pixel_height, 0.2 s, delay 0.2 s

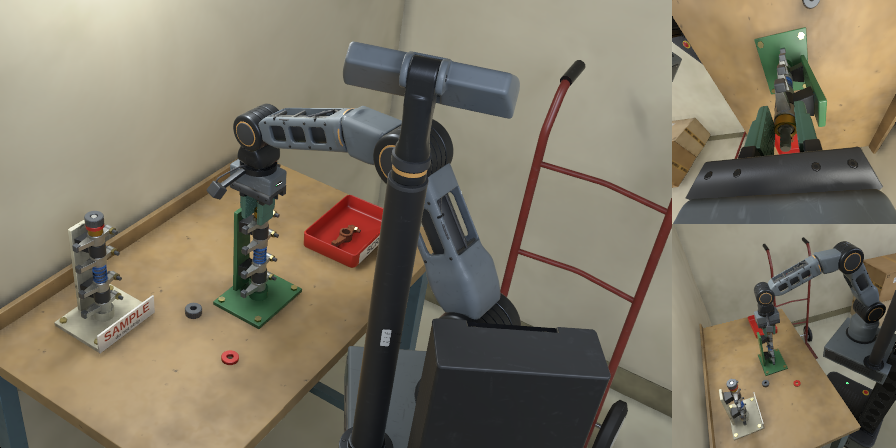R -73 974 1354, 1 100 0, -83 1 56, 27. Base. Camera 1202, 5 59 81, 100 -8 0

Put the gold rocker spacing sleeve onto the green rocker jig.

R256212227500500500517 B500500500
